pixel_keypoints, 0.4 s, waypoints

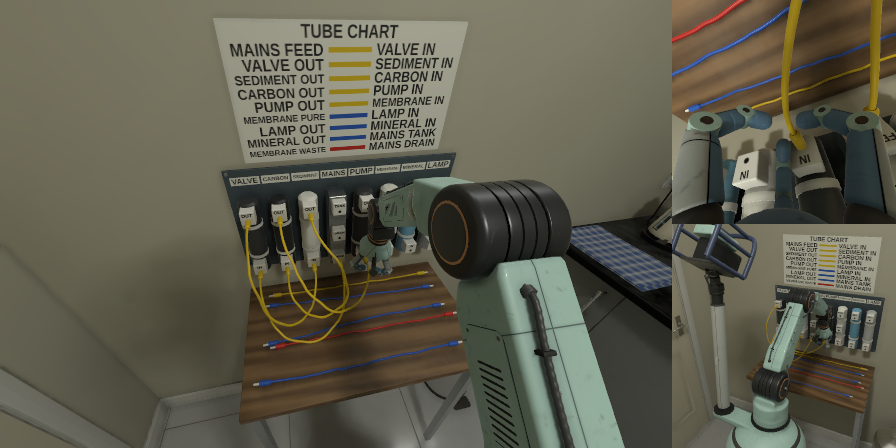R 108 137 806, -5 65 75, -75 -52 40, 31, tips 0 -23 133, 20 11 133, -21 11 133. Base. Head -8 36. Camera 1547, 0 -81 -59

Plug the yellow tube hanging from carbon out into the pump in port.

R539529494538568497527556492t500502500i499499500m500503501 B500500500 E500500
